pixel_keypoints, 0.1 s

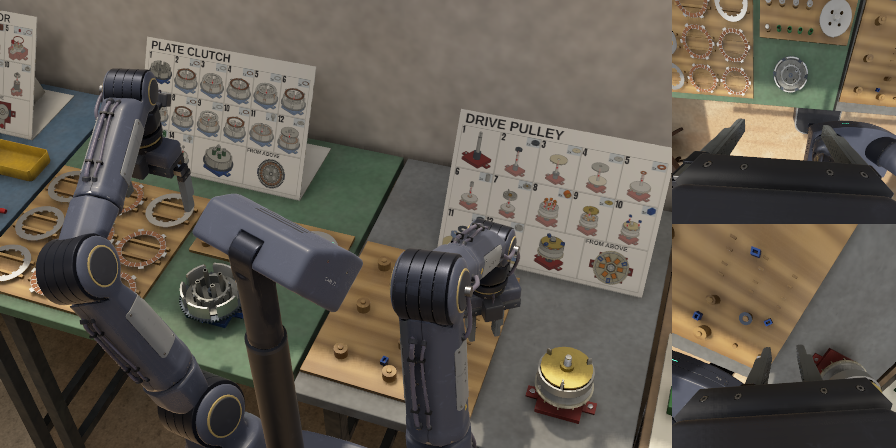R 263 191 1681, 6 72 69, 98 -19 11, 35. L -308 -48 1623, 6 72 69, 93 22 -30, 110. Base. Camera 1432, -6 -72 -70

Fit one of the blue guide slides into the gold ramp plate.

R631598519617669518640657520 L308377500 B500500500
